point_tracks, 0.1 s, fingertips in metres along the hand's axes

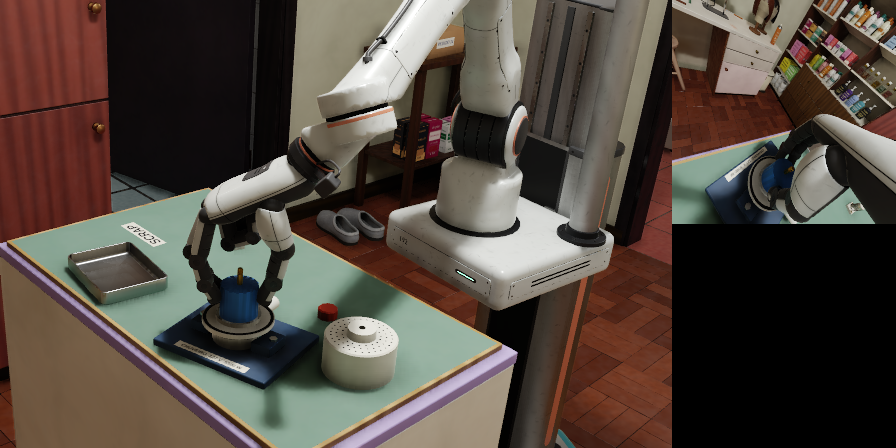R -129 87 1164, -8 90 42, -99 -13 10, 43, tips 21 33 176, 34 97 178, 8 98 178, -14 60 80, -31 59 73. Base. Camera 671, 8 -91 -42
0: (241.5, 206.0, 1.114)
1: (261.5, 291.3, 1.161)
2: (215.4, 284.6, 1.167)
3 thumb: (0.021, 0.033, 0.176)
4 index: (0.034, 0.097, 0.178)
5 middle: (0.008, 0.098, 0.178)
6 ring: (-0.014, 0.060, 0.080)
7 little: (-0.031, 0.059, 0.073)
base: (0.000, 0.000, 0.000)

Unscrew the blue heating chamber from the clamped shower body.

0: (235.4, 204.7, 1.102)
1: (255.2, 291.4, 1.148)
2: (210.2, 283.6, 1.157)
3 thumb: (0.021, 0.032, 0.176)
4 index: (0.034, 0.098, 0.178)
5 middle: (0.008, 0.099, 0.178)
6 ring: (-0.014, 0.061, 0.079)
7 little: (-0.030, 0.059, 0.073)
